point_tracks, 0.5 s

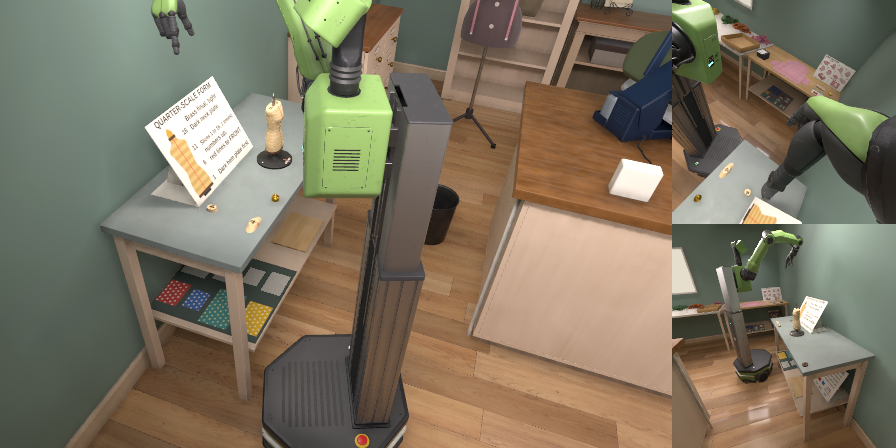R -388 -467 1253, 18 73 66, -11 68 -73, 71, tips 15 -12 123, 15 104 124, 7 44 74, -10 40 66. Base. Camera 1811, 6 -77 -64
0: (163.3, -9.7, 1.174)
1: (188.2, 32.5, 1.286)
2: (176.3, 47.1, 1.220)
3: (0.015, -0.012, 0.123)
4: (0.015, 0.104, 0.124)
5: (0.007, 0.044, 0.074)
6: (-0.010, 0.040, 0.066)
base: (0.000, 0.000, 0.000)

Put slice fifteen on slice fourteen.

0: (162.1, 18.9, 1.229)
1: (186.1, 61.4, 1.324)
2: (173.4, 70.8, 1.272)
3: (0.015, 0.004, 0.125)
4: (0.015, 0.089, 0.126)
